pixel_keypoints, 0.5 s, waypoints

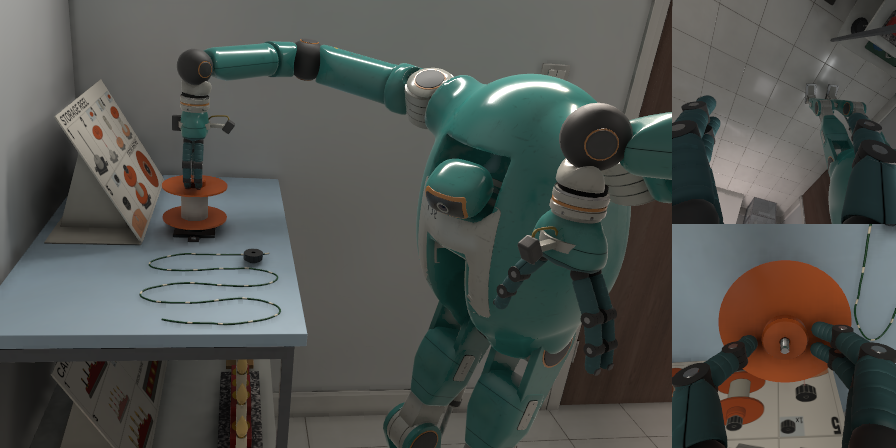R -308 -103 1330, -9 92 37, 13 38 -92, 54, tips 0 -36 145, 12 35 147, -12 35 147. L 256 124 740, -9 92 37, -52 -36 77, 126, tips 0 75 145, 12 -74 147, -12 -74 147. Base. Camera 554, 9 -92 -37

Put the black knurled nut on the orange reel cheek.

R362329493363404496360419491t500500500i500501500m500501500 B500500500
